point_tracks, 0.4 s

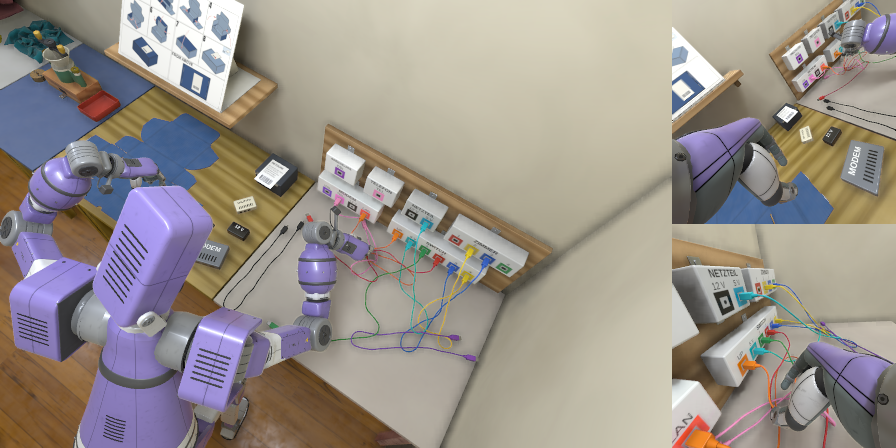R 95 65 1308, 30 -4 95, 79 57 -23, 16, tips 15 25 124, 15 68 125, 7 43 74, -10 40 66. L -537 -101 1145, -9 50 86, -77 51 -38, 15, tips 15 -25 124, 15 -68 125, 6 -43 75, -10 -40 67. Base. Camera 1251, 10 -50 -86
0: (354.0, 245.7, 1.193)
1: (358.9, 239.2, 1.312)
2: (367.6, 245.4, 1.304)
3: (0.015, 0.025, 0.124)
4: (0.015, 0.068, 0.125)
5: (0.007, 0.043, 0.074)
6: (-0.010, 0.040, 0.066)
10: (138.5, 162.6, 1.042)
11: (146.6, 191.5, 1.138)
12: (158.1, 185.7, 1.152)
13: (0.015, -0.025, 0.124)
14: (0.015, -0.068, 0.125)
15: (0.006, -0.043, 0.075)
16: (-0.010, -0.040, 0.067)
base: (0.000, 0.000, 0.000)

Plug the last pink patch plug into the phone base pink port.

0: (360.4, 257.3, 1.201)
1: (363.7, 252.6, 1.321)
2: (372.1, 259.0, 1.312)
13: (0.015, -0.025, 0.125)
14: (0.016, -0.068, 0.126)
15: (0.006, -0.043, 0.074)
